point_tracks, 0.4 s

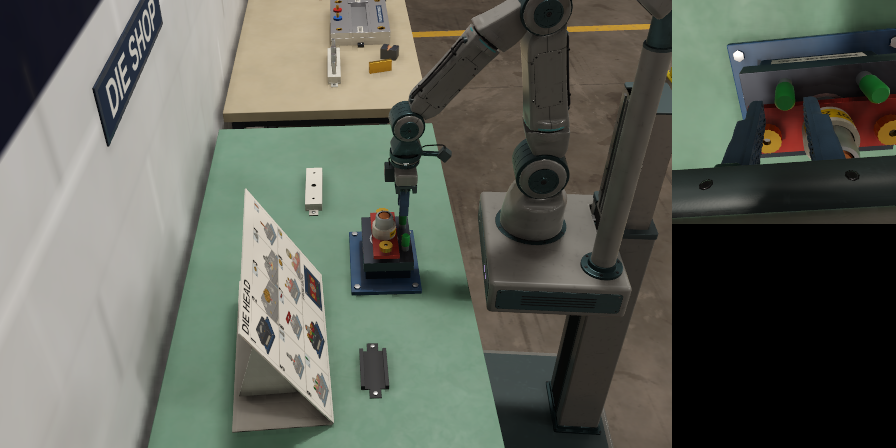R 155 -43 1697, 2 78 62, 1 62 -79, 30. Base. Camera 1155, -3 -79 -62
0: (404.0, 161.2, 1.623)
1: (401.3, 198.1, 1.717)
2: (403.0, 211.2, 1.677)
base: (0.000, 0.000, 0.000)

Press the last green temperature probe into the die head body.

0: (405.6, 132.7, 1.577)
1: (401.9, 167.3, 1.687)
2: (405.2, 190.3, 1.616)
